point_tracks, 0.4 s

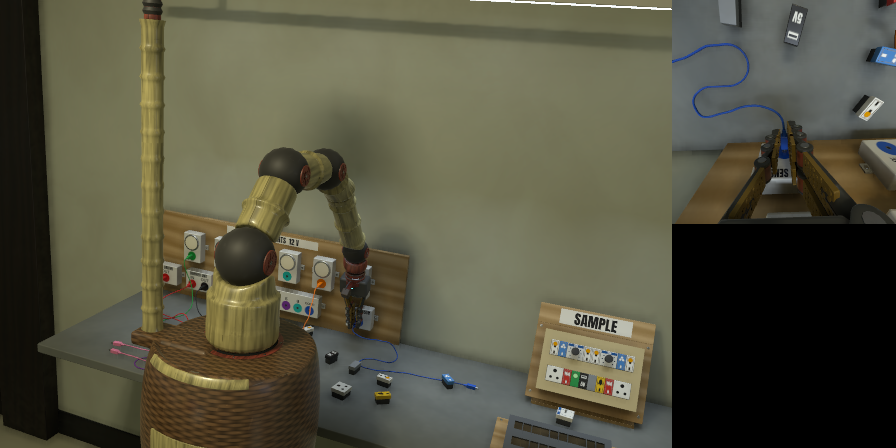R 63 327 2108, 1 88 48, -93 -16 32, 11. Base. Camera 968, 8 -96 -27
0: (354.1, 291.0, 2.051)
1: (358.2, 321.7, 2.103)
2: (349.5, 319.8, 2.113)
base: (0.000, 0.000, 0.000)

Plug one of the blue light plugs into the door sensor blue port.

0: (355.4, 289.0, 2.061)
1: (358.0, 319.1, 2.116)
2: (352.4, 317.9, 2.122)
